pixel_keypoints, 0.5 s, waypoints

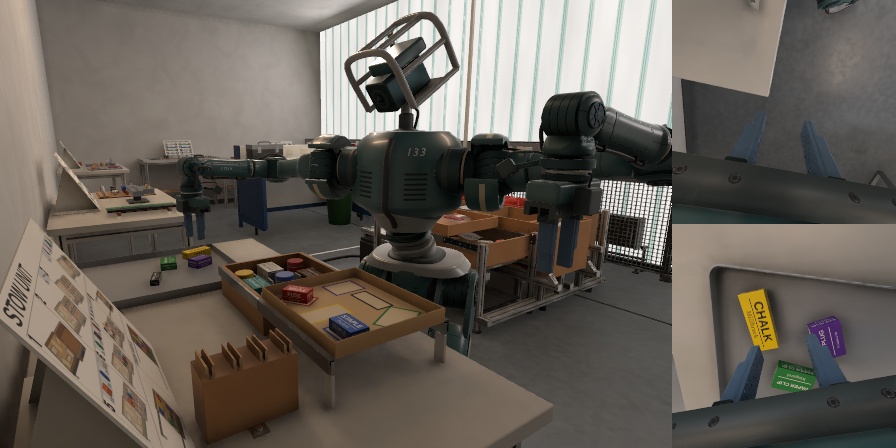R -437 33 1291, 1 98 22, 79 12 -60, 49. L 324 55 613, 0 98 21, 85 -11 52, 40. Base. Camera 1169, -1 -98 -21

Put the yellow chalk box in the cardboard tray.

R357465526353518525366523526 L726433500728549500705559500 B500500500
